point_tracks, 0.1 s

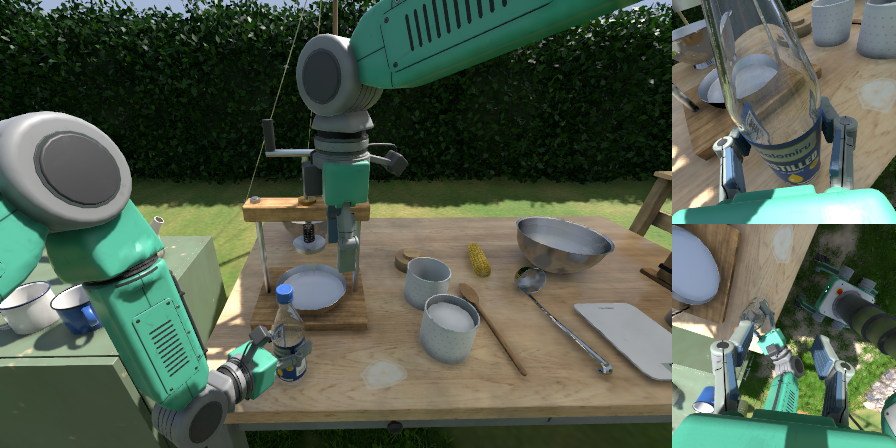R 6 36 391, 0 89 46, 20 45 -87, 64. L -89 239 564, 52 -11 85, 83 26 -48, 64. Base. Head 0 27. Camera 567, 0 -89 -46
0: (340.1, 165.8, 0.336)
1: (333.5, 233.9, 0.428)
2: (346.1, 265.0, 0.355)
10: (245.4, 371.2, 0.462)
11: (307.7, 348.2, 0.544)
12: (277.0, 329.2, 0.584)
base: (0.000, 0.000, 0.000)
head: (-0.001, 0.475)

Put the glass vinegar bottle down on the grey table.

0: (344.2, 164.2, 0.333)
1: (337.1, 233.5, 0.424)
2: (350.5, 264.5, 0.351)
10: (245.0, 371.4, 0.462)
11: (305.4, 347.2, 0.546)
12: (278.3, 330.5, 0.582)
